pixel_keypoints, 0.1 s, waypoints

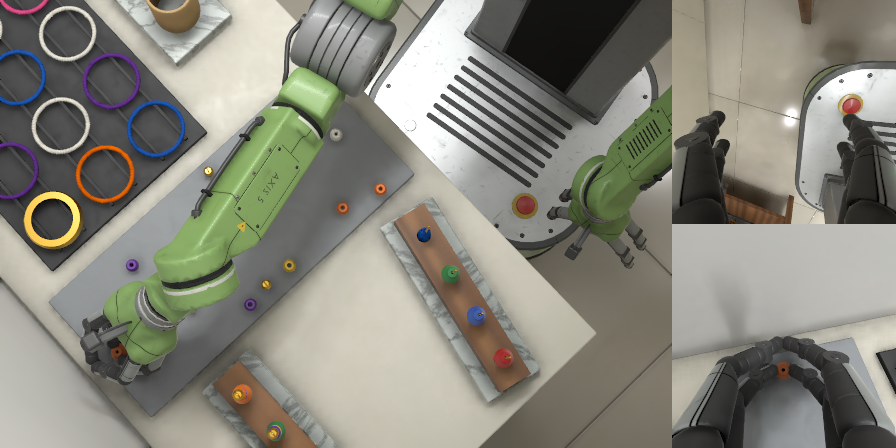R -283 163 1317, -53 45 72, -53 -84 13, 0, tips 18 -7 146, 18 5 146, -18 11 147, -18 -14 147. L 434 9 1768, 18 24 95, -79 -54 29, 126, tips 18 74 147, 18 -74 147, -18 -74 147, -18 74 147. Base. Camera 2146, 0 -14 -99

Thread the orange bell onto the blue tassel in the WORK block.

R393580464352653466343631466t500502499i500496499m500494498r500506498 L761479500 B500500500
